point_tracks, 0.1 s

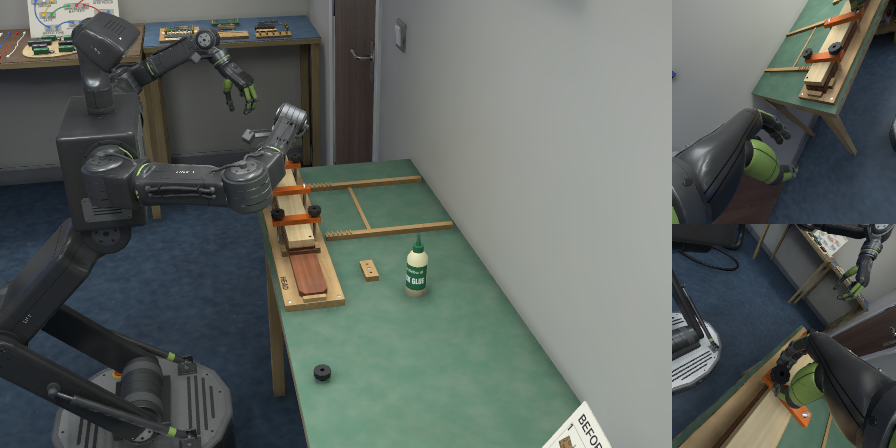R -170 -112 1862, 1 87 49, -51 -42 75, 24, tips 14 28 124, 23 67 125, 7 67 125, -10 42 56, -22 42 51. L -293 -352 2214, 0 87 49, -92 -19 35, 37, tips 15 -21 124, 23 -73 125, 6 -73 125, -10 -40 66, -22 -39 60. Base. Camera 916, 0 -87 -48
0: (266.0, 135.6, 1.803)
1: (272.5, 182.4, 1.845)
2: (265.0, 176.0, 1.878)
3: (0.014, 0.028, 0.124)
4: (0.023, 0.067, 0.125)
5: (0.007, 0.067, 0.125)
6: (-0.010, 0.042, 0.056)
7: (-0.022, 0.042, 0.051)
10: (236.0, 68.9, 2.155)
11: (230.5, 106.1, 2.224)
12: (246.9, 108.7, 2.204)
13: (0.015, -0.021, 0.124)
14: (0.023, -0.073, 0.125)
15: (0.006, -0.073, 0.125)
16: (-0.010, -0.040, 0.066)
17: (-0.022, -0.039, 0.060)
base: (0.000, 0.000, 0.000)

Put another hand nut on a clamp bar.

0: (266.2, 135.3, 1.804)
1: (271.4, 181.0, 1.852)
2: (266.4, 176.8, 1.874)
3: (0.018, 0.055, 0.114)
4: (0.021, 0.052, 0.120)
5: (0.006, 0.055, 0.120)
7: (-0.021, 0.041, 0.052)
10: (236.1, 68.9, 2.155)
11: (230.7, 106.1, 2.223)
12: (246.9, 108.7, 2.204)
17: (-0.021, -0.039, 0.060)
